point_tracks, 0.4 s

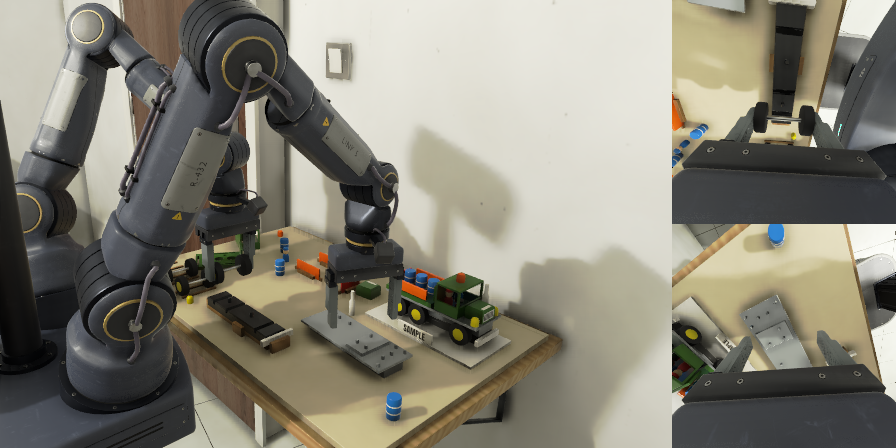R 44 148 873, -2 94 33, -95 8 -31, 94. L -202 84 1020, -3 94 33, -74 20 -64, 74. Base. Camera 531, 2 -95 -33
0: (365.1, 245.3, 0.833)
1: (394.0, 309.1, 0.890)
2: (328.8, 318.5, 0.855)
10: (226.6, 206.9, 0.980)
11: (206.8, 273.4, 0.989)
12: (249.6, 261.0, 1.050)
base: (0.000, 0.000, 0.000)

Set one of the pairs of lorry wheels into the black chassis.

0: (365.3, 245.4, 0.833)
1: (394.1, 309.2, 0.890)
2: (328.9, 318.7, 0.855)
10: (258.0, 241.4, 0.924)
11: (239.3, 310.9, 0.936)
12: (278.3, 296.9, 0.990)
